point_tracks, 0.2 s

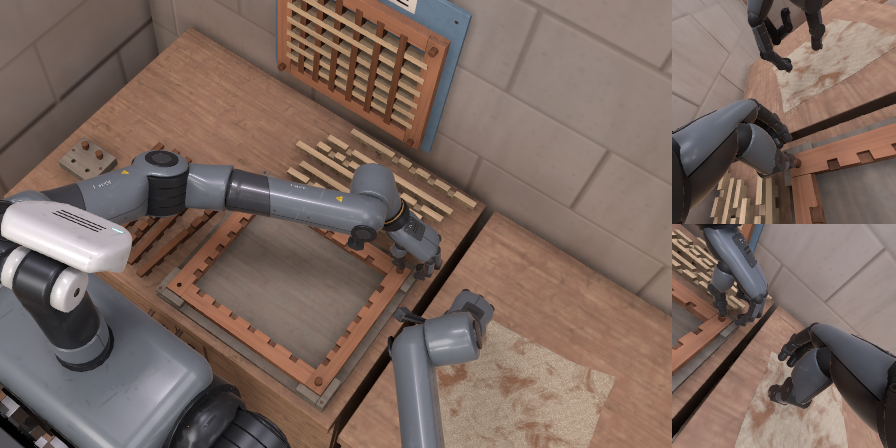R 207 181 1379, -7 48 87, 57 -70 43, 40, tips 17 18 123, 26 75 125, 6 75 125, -13 40 66. L 141 82 1487, -7 49 87, -94 -32 11, 18, tips 17 -29 124, 25 -64 125, 6 -64 125, -13 -40 66. Base. Camera 2264, 7 -48 -87
0: (468.3, 299.1, 1.274)
1: (444.5, 339.4, 1.366)
2: (461.9, 313.5, 1.392)
3: (0.017, 0.018, 0.123)
4: (0.026, 0.075, 0.125)
5: (0.006, 0.075, 0.125)
6: (-0.013, 0.040, 0.066)
10: (419.8, 236.5, 1.383)
11: (399.9, 263.2, 1.489)
12: (419.1, 269.8, 1.485)
13: (0.017, -0.029, 0.124)
14: (0.025, -0.064, 0.125)
15: (0.006, -0.064, 0.125)
16: (-0.013, -0.040, 0.066)
base: (0.000, 0.000, 0.000)

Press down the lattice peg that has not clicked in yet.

0: (468.4, 298.9, 1.274)
1: (444.5, 339.3, 1.366)
2: (462.0, 313.4, 1.392)
3: (0.017, 0.019, 0.123)
5: (0.006, 0.076, 0.125)
10: (419.8, 235.3, 1.380)
11: (400.0, 262.2, 1.487)
12: (419.6, 268.9, 1.483)
13: (0.016, -0.029, 0.124)
16: (-0.013, -0.040, 0.067)
